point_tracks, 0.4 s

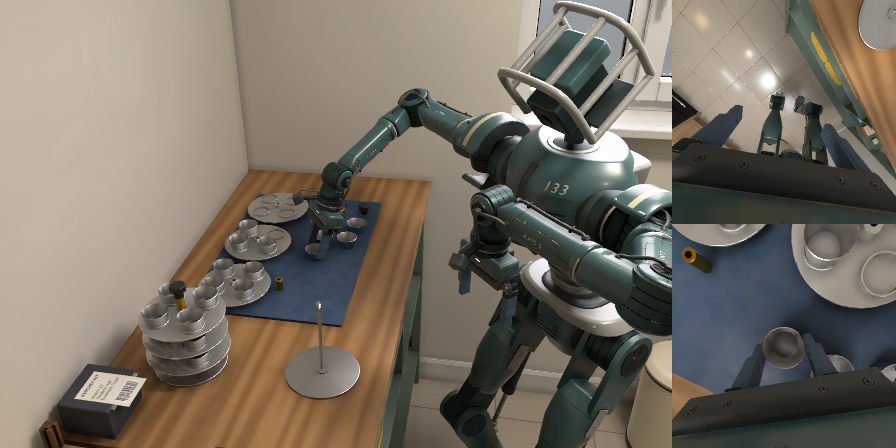R -53 65 1822, -27 89 38, -42 -46 78, 52. L 273 148 1271, 4 86 51, -46 -44 77, 110. Base. Camera 1021, -4 -86 -51
0: (326.7, 206.8, 1.777)
1: (320.4, 254.3, 1.794)
2: (309.4, 241.0, 1.851)
10: (488.4, 248.7, 1.210)
11: (462.1, 285.3, 1.322)
12: (506.3, 322.8, 1.221)
base: (0.000, 0.000, 0.000)

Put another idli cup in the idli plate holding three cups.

0: (324.9, 198.5, 1.767)
1: (317.5, 245.4, 1.788)
2: (308.2, 233.8, 1.838)
